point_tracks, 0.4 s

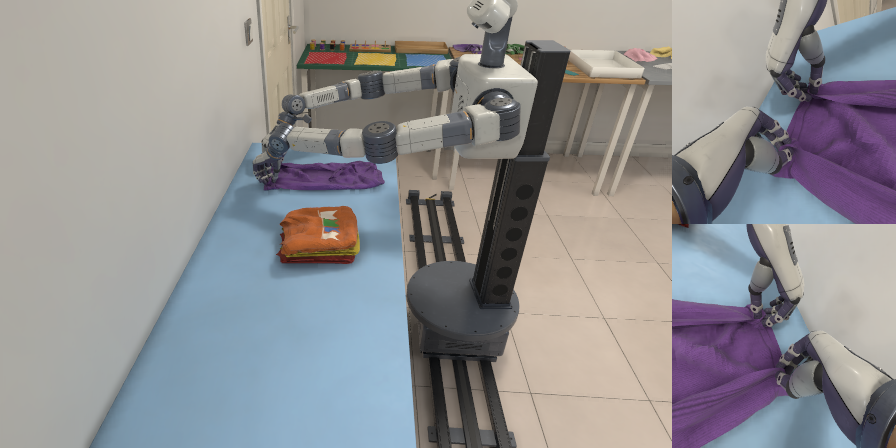R -214 -221 1775, 4 86 51, -75 36 -56, 0, tips 16 43 122, 20 58 125, 4 56 124, -12 54 122, -28 56 109. L -222 -156 1680, 4 81 58, 72 38 -58, 0, tips 16 -42 122, 21 -58 125, 4 -56 125, -13 -52 122, -27 -54 109. Base. Camera 816, 1 -84 -55
0: (273.3, 131.7, 1.714)
1: (278.9, 162.1, 1.780)
2: (274.5, 163.7, 1.769)
3: (0.016, 0.043, 0.122)
4: (0.020, 0.058, 0.125)
5: (0.004, 0.056, 0.124)
6: (-0.012, 0.054, 0.122)
7: (-0.028, 0.056, 0.109)
10: (267.1, 147.1, 1.610)
11: (273.0, 179.2, 1.674)
12: (269.3, 177.3, 1.686)
13: (0.016, -0.042, 0.122)
14: (0.021, -0.058, 0.125)
15: (0.004, -0.056, 0.125)
16: (-0.013, -0.052, 0.122)
17: (-0.027, -0.054, 0.109)
base: (0.000, 0.000, 0.000)

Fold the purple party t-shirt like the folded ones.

0: (273.1, 131.9, 1.713)
1: (280.2, 161.8, 1.783)
2: (272.6, 164.5, 1.765)
3: (0.015, 0.032, 0.124)
4: (0.021, 0.061, 0.125)
5: (0.004, 0.061, 0.125)
6: (-0.012, 0.061, 0.122)
7: (-0.028, 0.062, 0.109)
10: (266.8, 147.0, 1.610)
11: (274.0, 179.7, 1.671)
12: (267.8, 176.5, 1.690)
13: (0.015, -0.032, 0.124)
14: (0.021, -0.060, 0.125)
15: (0.004, -0.061, 0.125)
16: (-0.013, -0.061, 0.122)
17: (-0.028, -0.062, 0.109)
